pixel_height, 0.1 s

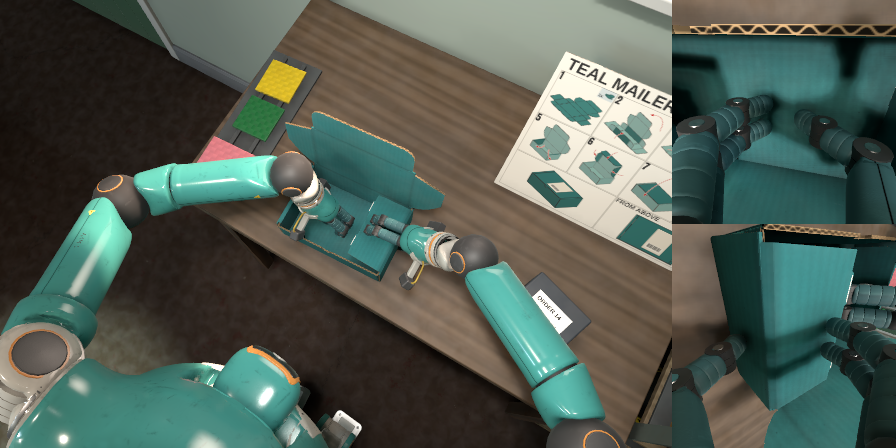R 22 971 285, -53 76 38, -70 -64 30, 65, tips 0 -41 145, 12 43 146, -12 39 147. L -90 1019 332, 21 98 -5, -84 21 51, 18, tips 0 17 144, 12 -17 147, -12 -18 147. Base. Camera 1042, -8 95 31, 100 8 0

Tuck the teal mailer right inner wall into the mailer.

R388236067499500497497t500502500i500499500m500498500 L332224008499500500516t500515505i500500500m500500500 B500500500
